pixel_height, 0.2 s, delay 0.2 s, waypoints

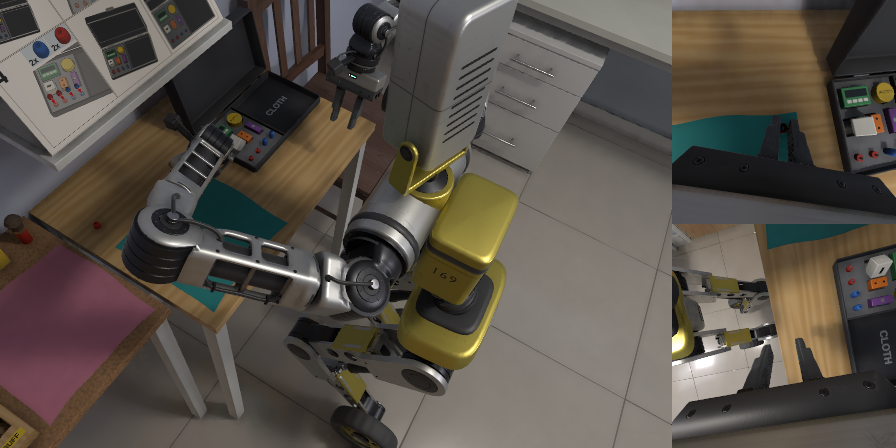R 93 807 808, -17 94 -30, -87 0 50, 32. L -225 889 711, -34 85 41, 77 0 64, 12. Base. Camera 939, 8 83 55, 100 -9 0

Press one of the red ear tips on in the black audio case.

R343118131499500500500 L237158050499500500495 B501500500
